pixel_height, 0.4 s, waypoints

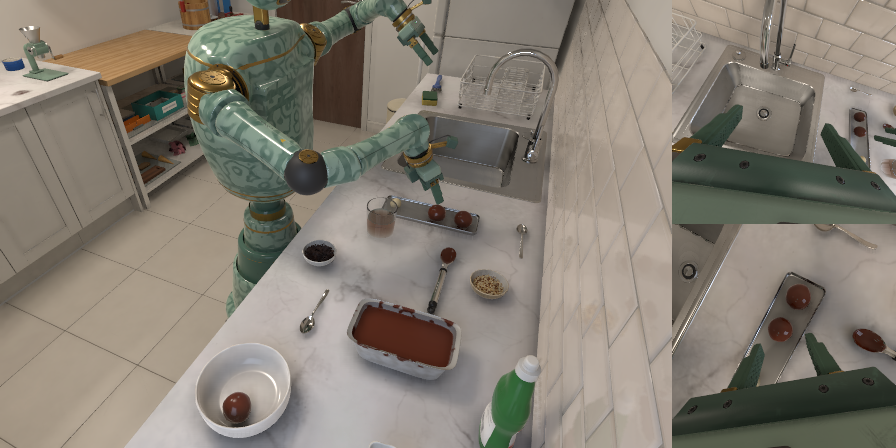R 261 617 922, 41 90 13, 31 0 -95, 58. L 300 387 1348, 67 70 -23, -33 0 -95, 110. Base. Camera 716, 0 62 79, 100 0 0

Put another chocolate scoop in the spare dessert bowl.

R433190095500496500500 L430054330 B500500500
